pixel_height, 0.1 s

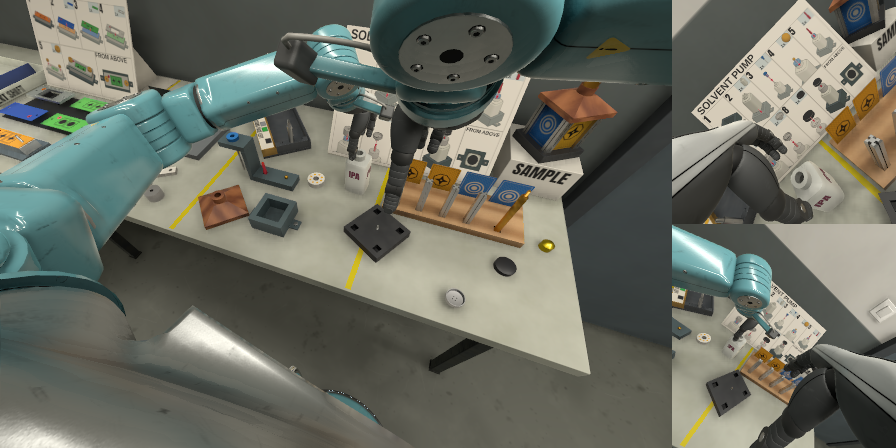R 87 222 241, 0 100 0, 49 0 87, 96, tips 15 -12 123, 21 106 124, 4 106 125. L 52 370 486, -1 100 0, -40 -1 -92, 71, tips 15 -4 124, 21 -90 125, 4 -91 125. Base. Camera 509, 0 81 59, 100 0 0

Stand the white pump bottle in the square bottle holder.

R409168286 L359142137500500500501t500500500i500500500m500500500
